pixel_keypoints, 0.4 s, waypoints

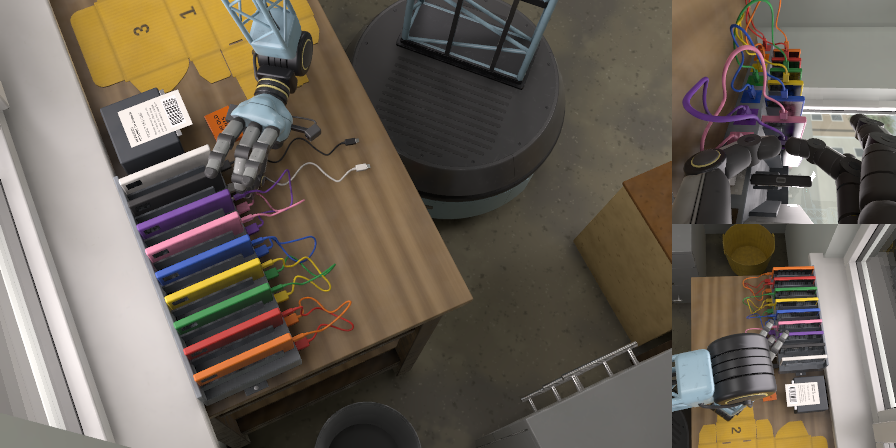R -161 -55 1316, -25 92 -29, -5 -31 -95, 4, tips 0 -16 159, 30 95 176, 0 11 161, -30 94 176. Camera 2052, 0 -34 -94

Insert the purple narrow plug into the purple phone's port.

R422359499403455497401450500t500520486i500499500m500469476r500500500
